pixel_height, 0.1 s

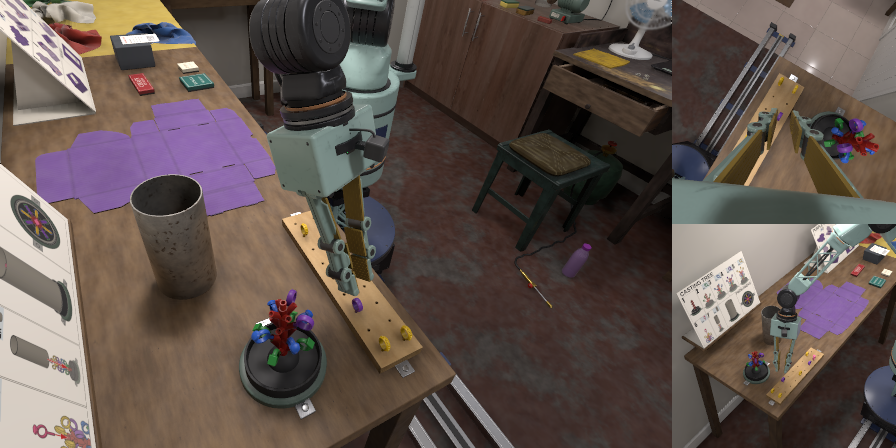R 67 463 403, 28 93 -22, -62 0 -78, 26. Base. Camera 579, 6 67 74, 100 -8 0

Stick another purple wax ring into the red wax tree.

R355273112494517495500
